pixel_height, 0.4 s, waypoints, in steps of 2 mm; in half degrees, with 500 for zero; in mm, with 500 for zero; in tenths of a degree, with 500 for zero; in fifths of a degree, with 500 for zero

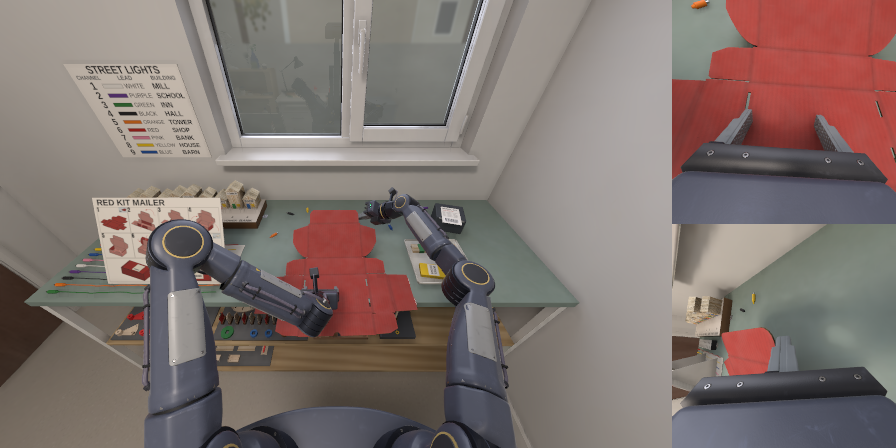R 102 582 735, -62 60 50, 75 65 15, 0. L -52 654 430, 0 66 75, 100 0 0, 90. Base. Head 0 40. Camera 1412, 0 65 76, 100 0 0

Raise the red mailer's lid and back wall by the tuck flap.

R362208455478489519501 L319292373496500501500 B500500500
